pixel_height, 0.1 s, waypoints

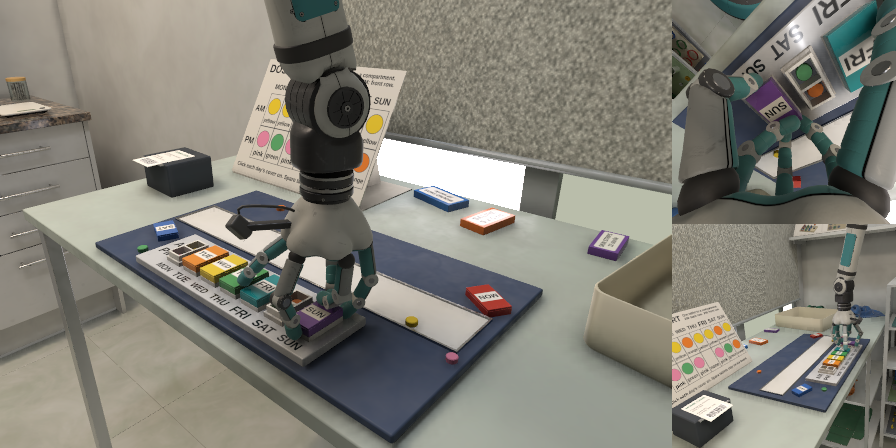R -15 340 521, -2 100 0, 68 2 73, 50, tips 0 -51 147, 112 -37 130, 11 21 147, -12 20 147, 9 5 129. Base. Camera 383, 0 40 92, 100 1 0

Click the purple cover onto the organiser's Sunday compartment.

R327304048500500500490t500519496i500500499m504506502r496508503l490492510 B500500500
